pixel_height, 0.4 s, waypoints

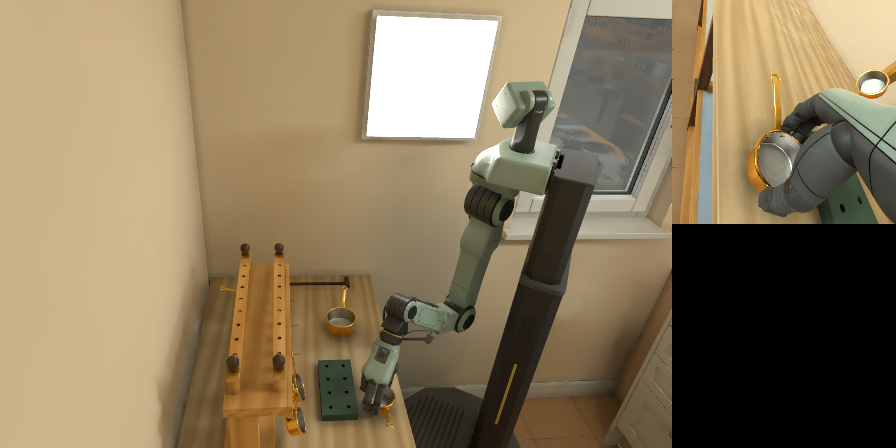R 184 1114 943, 0 100 0, -51 0 -86, 75, tips 19 8 149, 31 104 150, 8 101 150, -13 48 79. Base. Camera 1147, 3 51 86, 100 -5 0

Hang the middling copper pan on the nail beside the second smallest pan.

R379395034500501500480t502536496i499482499m500483497r500500496 B500500500
